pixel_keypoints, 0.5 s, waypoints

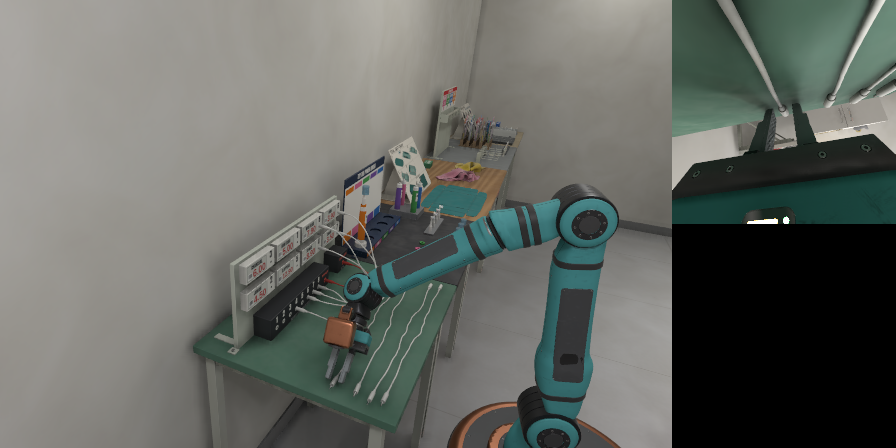R -1 377 1099, -33 88 -35, 91 20 -36, 24. Base. Camera 795, 5 -92 -39

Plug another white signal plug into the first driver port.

R514657500496723496503727504 B500500500
